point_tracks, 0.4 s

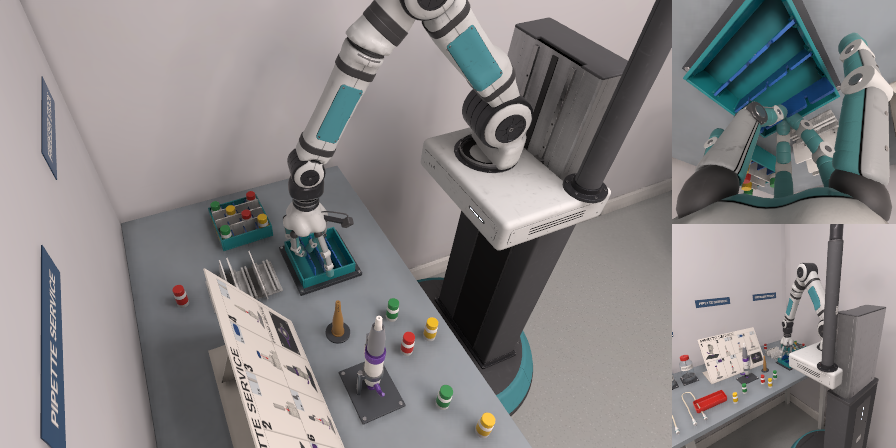R -75 61 1181, -5 72 70, -93 23 -30, 1, tips 0 -7 146, 89 -29 145, 6 7 147, -6 7 148, -90 -29 145. Base. Camera 947, 0 -71 -71
0: (304.8, 212.0, 1.097)
1: (308.6, 246.8, 1.184)
2: (300.4, 248.9, 1.177)
3: (0.000, -0.007, 0.146)
4: (0.089, -0.029, 0.145)
5: (0.006, 0.007, 0.147)
6: (-0.006, 0.007, 0.148)
7: (-0.090, -0.029, 0.145)
base: (0.000, 0.000, 0.000)

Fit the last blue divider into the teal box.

0: (305.2, 213.3, 1.100)
1: (308.7, 248.0, 1.187)
2: (300.9, 250.0, 1.181)
3: (0.000, -0.001, 0.141)
4: (0.090, -0.029, 0.145)
5: (0.000, 0.000, 0.142)
6: (0.000, 0.000, 0.142)
